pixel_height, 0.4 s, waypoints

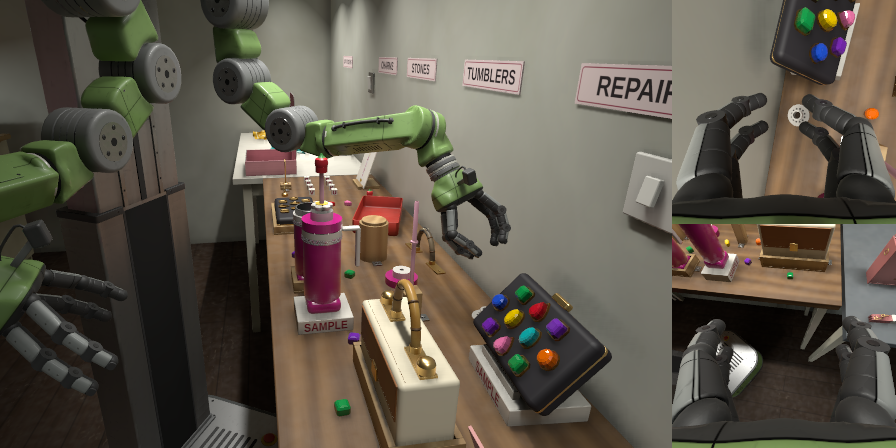R -282 322 478, 71 65 26, 33 2 -94, 126, tips 18 -74 147, 18 74 147, -18 74 147, -18 -74 147. L 281 336 797, 46 79 -40, -88 36 -30, 38, tips 18 27 147, 18 -27 147, -18 -27 147, -18 27 147. Base. Camera 513, 0 35 94, 100 0 0

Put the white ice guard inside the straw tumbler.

R102334190500500500500 L485278103456446520500t500500500i500500500m500499500r500500500 B500500501
